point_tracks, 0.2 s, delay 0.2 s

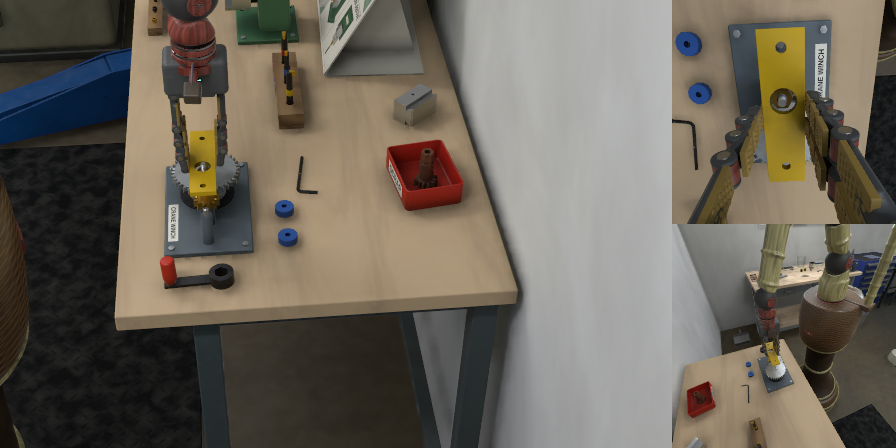R -204 -108 1703, -2 75 66, -99 5 -8, 39. Camera 1181, 1 -75 -66
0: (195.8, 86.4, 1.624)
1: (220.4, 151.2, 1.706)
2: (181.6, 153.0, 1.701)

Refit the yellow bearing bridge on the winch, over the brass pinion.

0: (197.5, 98.0, 1.638)
1: (218.7, 161.7, 1.719)
2: (187.0, 163.3, 1.715)
